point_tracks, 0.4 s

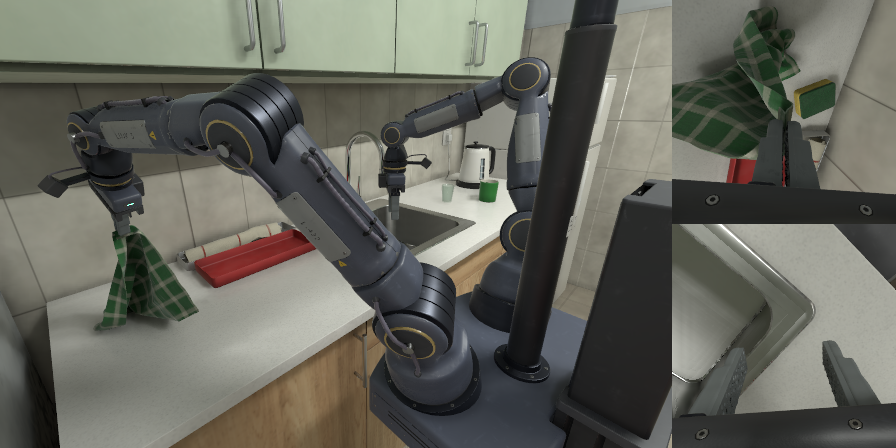R 170 -36 970, 4 93 35, -5 36 -93, 60. L -434 6 665, -29 70 65, -71 -61 34, 2. Base. Camera 480, -4 -93 -36
0: (393.5, 170.6, 0.927)
1: (390.9, 206.6, 1.007)
2: (394.0, 215.3, 0.933)
10: (111.8, 179.5, 0.587)
11: (118.5, 222.7, 0.669)
12: (123.8, 229.4, 0.662)
base: (0.000, 0.000, 0.000)

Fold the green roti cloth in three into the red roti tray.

0: (395.7, 172.2, 0.930)
1: (384.6, 209.5, 0.999)
2: (390.1, 216.1, 0.925)
10: (109.1, 130.8, 0.545)
11: (112.7, 181.8, 0.626)
12: (119.0, 188.4, 0.620)
